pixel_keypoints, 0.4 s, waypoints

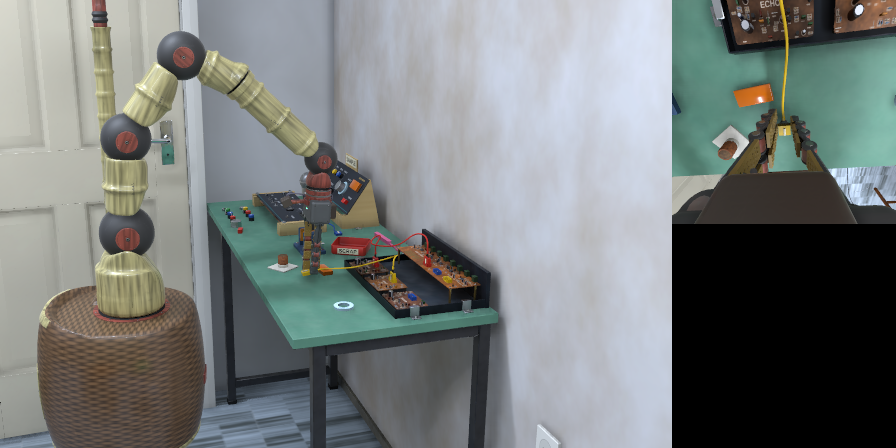R -60 104 2063, -8 96 28, 25 29 -92, 21. Base. Camera 707, 0 -96 -27

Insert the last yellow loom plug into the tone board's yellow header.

R475474468483535473487539483 B500500500
